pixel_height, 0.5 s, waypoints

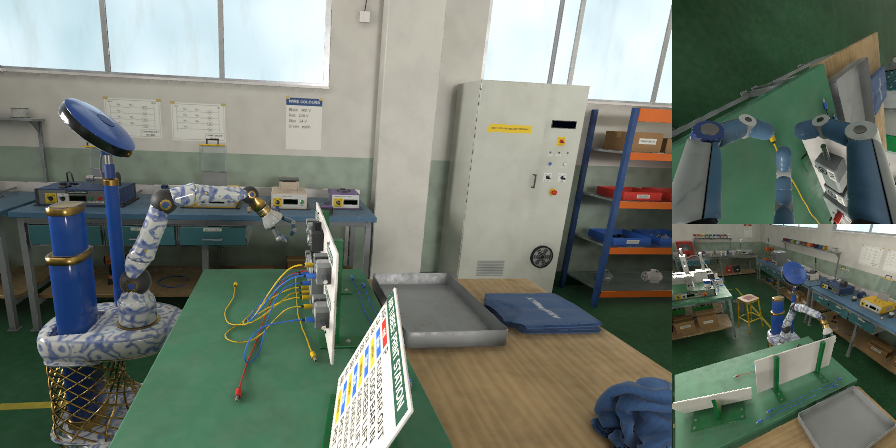R -181 499 1697, 64 75 13, 58 -37 -73, 26, tips 0 -21 133, 18 11 133, -18 10 133. Base. Camera 647, 1 24 97, 100 -4 0

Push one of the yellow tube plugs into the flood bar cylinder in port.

R291256087498439509501t500499500i500500500m499500500 B500500500
